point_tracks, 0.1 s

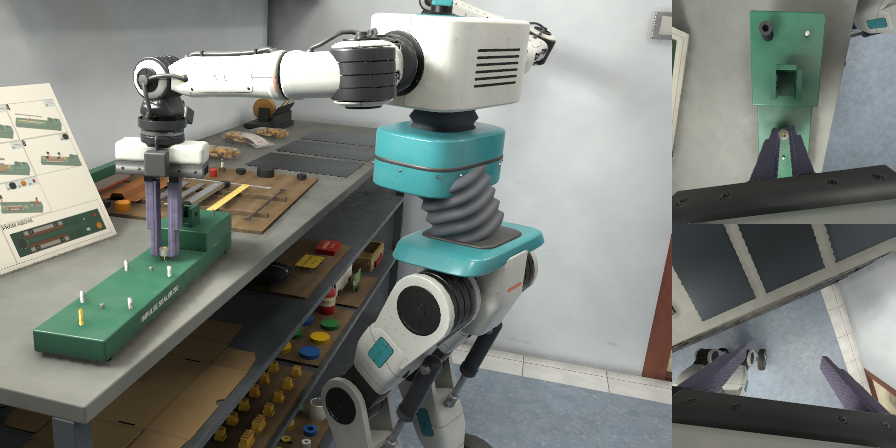R 236 -348 1896, -5 95 30, 74 -17 65, 128. L -265 36 1066, -5 95 30, 100 6 -1, 16. Base. Camera 428, 5 -95 -30
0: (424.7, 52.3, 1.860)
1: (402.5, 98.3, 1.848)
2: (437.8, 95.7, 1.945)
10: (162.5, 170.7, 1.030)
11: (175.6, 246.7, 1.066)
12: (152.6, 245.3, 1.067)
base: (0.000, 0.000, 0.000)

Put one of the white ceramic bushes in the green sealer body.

10: (162.5, 173.9, 1.032)
11: (170.6, 249.4, 1.068)
12: (157.8, 248.6, 1.068)
